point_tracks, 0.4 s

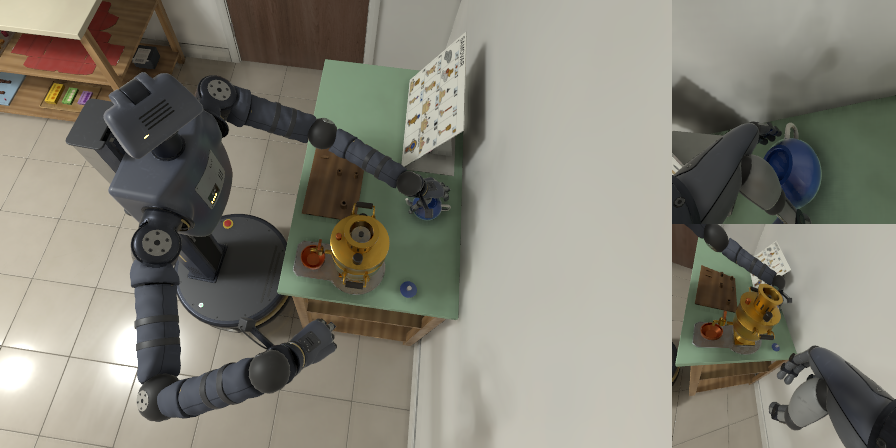R -53 267 954, -1 40 91, 74 -61 28, 34, tips 15 22 125, 23 71 125, 7 71 126, -10 40 66, -21 39 59. L 313 -66 1415, -2 40 92, -92 36 -17, 96, tips 15 18 119, 21 -112 120, 4 -113 122, -13 -114 118, -28 -110 98. Base. Camera 1313, 1 -40 -92
0: (309.6, 330.9, 0.844)
1: (303.0, 347.9, 0.946)
2: (320.8, 331.7, 0.961)
3: (0.015, 0.022, 0.125)
4: (0.023, 0.071, 0.125)
5: (0.007, 0.071, 0.126)
6: (-0.010, 0.040, 0.066)
7: (-0.021, 0.039, 0.059)
10: (435.7, 186.7, 1.305)
11: (412.1, 209.7, 1.405)
12: (442.2, 197.7, 1.425)
13: (0.015, 0.018, 0.119)
14: (0.021, -0.112, 0.120)
15: (0.004, -0.113, 0.122)
16: (-0.013, -0.114, 0.118)
17: (-0.028, -0.110, 0.098)
base: (0.000, 0.000, 0.000)

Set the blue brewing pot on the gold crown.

0: (309.6, 330.9, 0.844)
1: (303.0, 347.8, 0.946)
2: (320.7, 331.8, 0.961)
5: (0.007, 0.071, 0.125)
7: (-0.020, 0.039, 0.059)
10: (434.3, 188.4, 1.316)
11: (411.3, 211.2, 1.417)
12: (441.2, 199.3, 1.436)
14: (0.021, -0.112, 0.121)
16: (-0.013, -0.113, 0.118)
17: (-0.028, -0.111, 0.097)
